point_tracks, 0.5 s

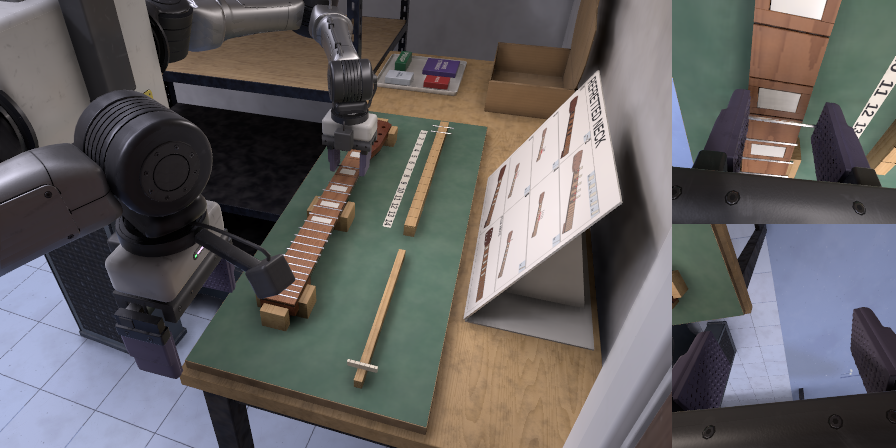R -135 85 482, 1 78 62, -29 60 -75, 94. L 27 -118 1038, 1 78 62, 95 18 -25, 49. Base. Camera 638, -1 -78 -62
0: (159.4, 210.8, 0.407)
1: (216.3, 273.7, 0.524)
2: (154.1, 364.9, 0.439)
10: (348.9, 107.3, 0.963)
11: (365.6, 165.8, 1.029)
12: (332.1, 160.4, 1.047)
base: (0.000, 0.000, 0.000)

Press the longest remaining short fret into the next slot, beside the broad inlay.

0: (159.7, 210.7, 0.407)
1: (216.7, 273.5, 0.524)
2: (154.6, 364.8, 0.439)
10: (344.8, 113.7, 0.964)
11: (358.9, 171.5, 1.031)
12: (330.8, 166.8, 1.046)
